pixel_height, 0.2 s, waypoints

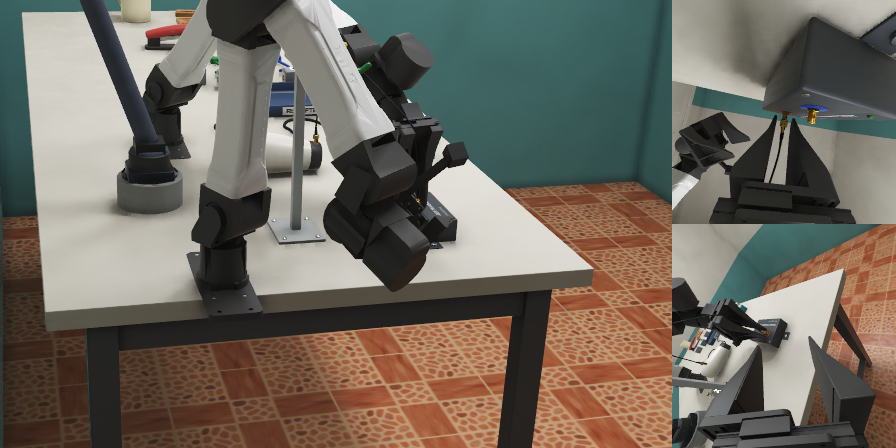R 146 511 1347, 45 36 81, 65 49 -58, 61. L 142 582 1534, 37 59 -72, 89 0 46, 19. Camera 634, 2 38 93, 100 -4 0

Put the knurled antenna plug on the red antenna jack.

R436200122487482489468 L414201052500500500504
